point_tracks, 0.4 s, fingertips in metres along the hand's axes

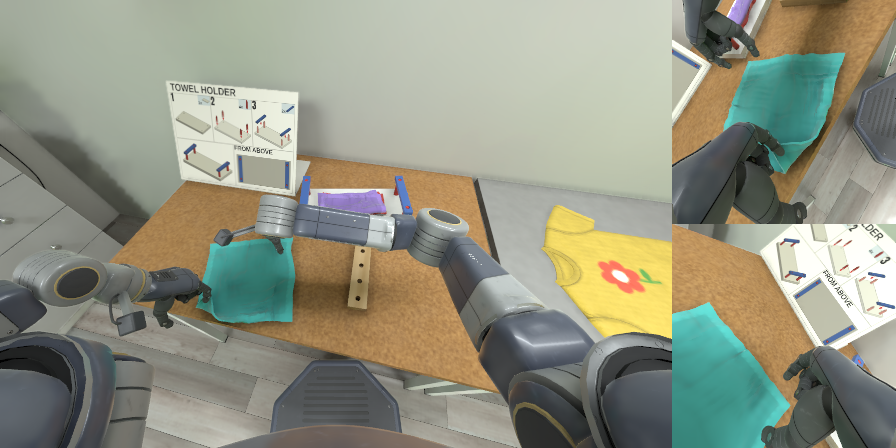R -165 41 615, 0 62 78, -42 -71 56, 42, tips 15 8 124, 15 86 125, 7 43 74, -9 40 66, -21 39 59. L -333 194 506, -18 78 60, -58 41 -71, 43, tips 15 -7 124, 15 -86 125, 7 -44 74, -10 -40 66, -21 -39 59. Base. Head 0 52. Camera 1373, 0 -62 -78
0: (264.1, 208.5, 0.521)
1: (278.1, 246.5, 0.598)
2: (271.9, 229.5, 0.633)
3 thumb: (0.015, 0.008, 0.124)
4 index: (0.015, 0.086, 0.125)
5 middle: (0.007, 0.043, 0.074)
6 ring: (-0.009, 0.040, 0.066)
7 little: (-0.021, 0.039, 0.059)
10: (173.9, 274.9, 0.433)
11: (172.1, 318.8, 0.483)
12: (201.2, 299.8, 0.528)
13 thumb: (0.015, -0.007, 0.124)
14 index: (0.015, -0.086, 0.125)
15 middle: (0.007, -0.044, 0.074)
16 ring: (-0.010, -0.040, 0.066)
17 little: (-0.021, -0.039, 0.059)
base: (0.000, 0.000, 0.000)
head: (0.001, 0.901)

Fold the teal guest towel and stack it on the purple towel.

0: (264.2, 208.6, 0.523)
1: (278.2, 246.5, 0.599)
2: (272.1, 229.5, 0.634)
3 thumb: (0.015, 0.007, 0.124)
5 middle: (0.007, 0.044, 0.074)
6 ring: (-0.010, 0.040, 0.066)
10: (176.8, 250.7, 0.459)
11: (183.5, 293.6, 0.517)
12: (206.1, 273.8, 0.561)
